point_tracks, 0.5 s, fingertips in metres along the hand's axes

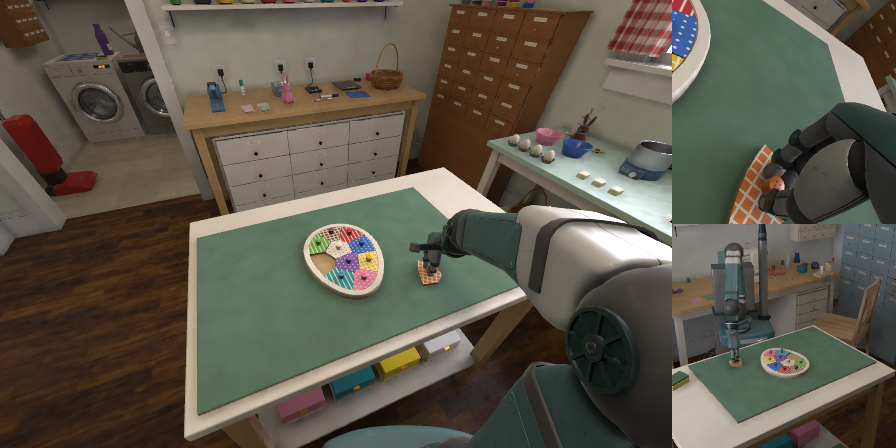R 240 110 692, -1 81 59, 19 -58 79, 10, tips 15 33 125, 24 58 126, 6 59 126. Base. Camera 574, 0 -75 -66
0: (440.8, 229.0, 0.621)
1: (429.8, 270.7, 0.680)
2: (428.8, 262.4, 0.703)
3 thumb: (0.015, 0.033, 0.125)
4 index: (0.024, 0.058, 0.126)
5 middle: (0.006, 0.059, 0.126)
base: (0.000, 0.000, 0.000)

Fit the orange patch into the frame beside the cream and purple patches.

0: (436.5, 219.8, 0.606)
1: (425.8, 261.9, 0.669)
2: (424.9, 256.4, 0.685)
3 thumb: (0.015, 0.037, 0.124)
4 index: (0.024, 0.055, 0.125)
5 middle: (0.006, 0.058, 0.125)
